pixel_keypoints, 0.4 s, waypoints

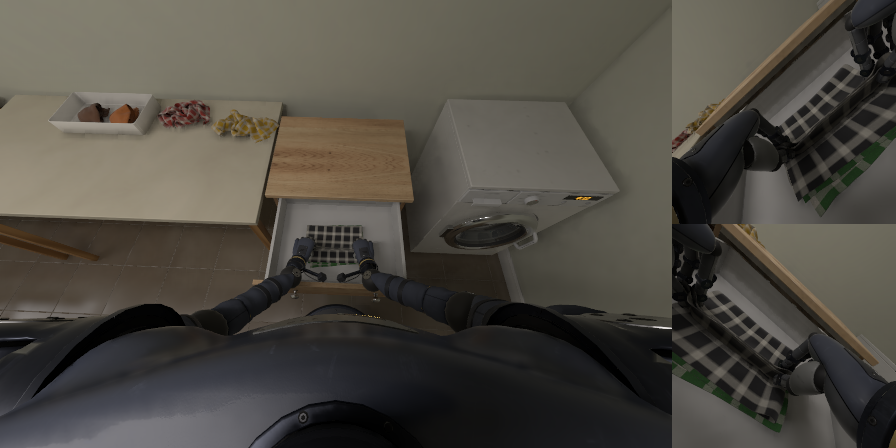R 83 105 940, -5 11 99, -13 -99 10, 0, tips 16 39 125, 22 53 126, 7 53 127, -12 47 121, -27 49 109. L -100 99 943, 7 11 99, -21 97 -9, 0, tips 18 -41 125, 22 -54 127, 7 -52 126, -13 -47 122, -27 -49 110. Base. Head 0 64. Camera 1605, 0 -44 -90

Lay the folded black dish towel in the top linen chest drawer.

R523536500520545498518526502t499483499i499519499m497517498r500519500l500522500 L470533500474542498477524502t497520499i499482498m497483498r500478500l499482500 B500500500 E500499
